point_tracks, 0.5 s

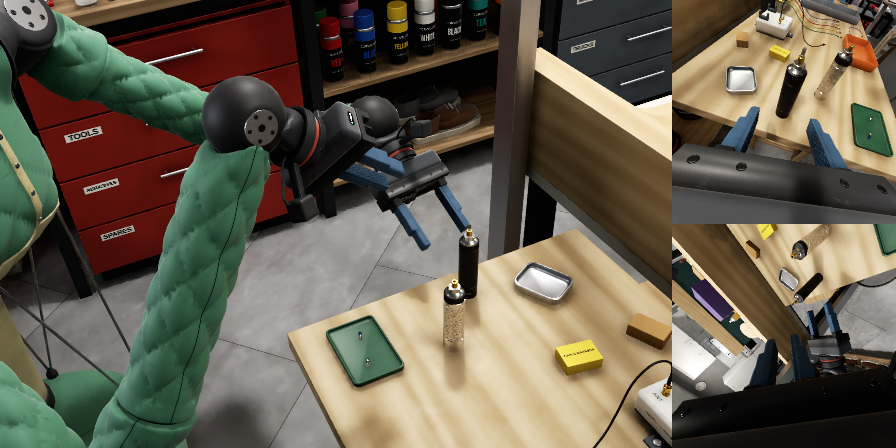R 61 -60 903, 75 24 61, -63 52 58, 18. L 158 12 1104, 49 82 -30, -85 38 -36, 62. Camera 778, -9 -78 -62
0: (308.5, 143.4, 0.830)
1: (395.6, 164.6, 0.892)
2: (374.5, 182.0, 0.914)
10: (399.4, 167.0, 1.141)
11: (418.9, 241.5, 1.089)
12: (462.8, 220.6, 1.119)

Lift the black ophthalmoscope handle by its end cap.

0: (312.4, 140.5, 0.833)
1: (398.8, 163.7, 0.895)
2: (377.4, 180.4, 0.918)
10: (399.0, 171.3, 1.138)
11: (418.3, 246.6, 1.088)
12: (462.3, 225.5, 1.118)
